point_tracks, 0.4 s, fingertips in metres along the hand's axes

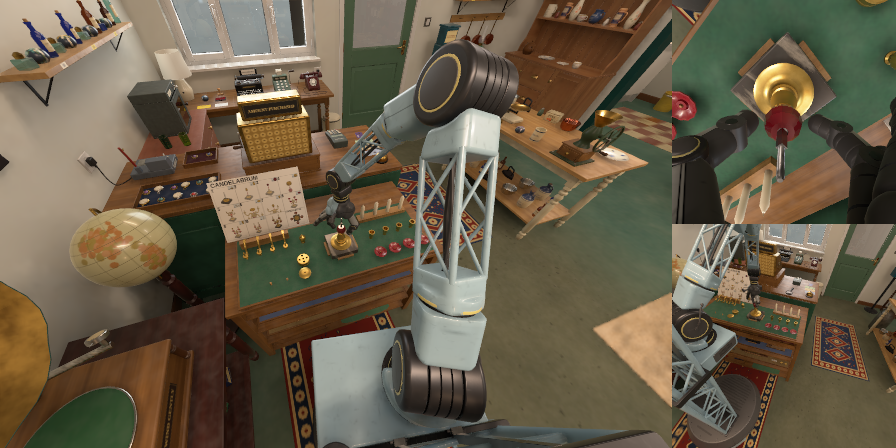R 22 17 994, 1 66 75, -89 -33 30, 53, tips 0 -40 176, 30 112 167, 0 37 178, -30 113 167. Base. Head -8 49. Camera 910, 0 -66 -75
0: (339.9, 207.6, 0.904)
1: (347.4, 229.6, 0.983)
2: (332.5, 224.1, 1.006)
3 thumb: (0.000, -0.040, 0.176)
4 index: (0.030, 0.112, 0.167)
5 middle: (0.000, 0.037, 0.178)
6 ring: (-0.030, 0.113, 0.167)
base: (0.000, 0.000, 0.000)
head: (-0.140, 0.854)

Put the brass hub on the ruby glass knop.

0: (336.9, 203.3, 0.877)
1: (345.1, 225.9, 0.957)
2: (329.3, 220.9, 0.977)
3 thumb: (0.000, -0.041, 0.176)
4 index: (0.030, 0.125, 0.157)
6 ring: (-0.030, 0.124, 0.158)
head: (-0.142, 0.854)
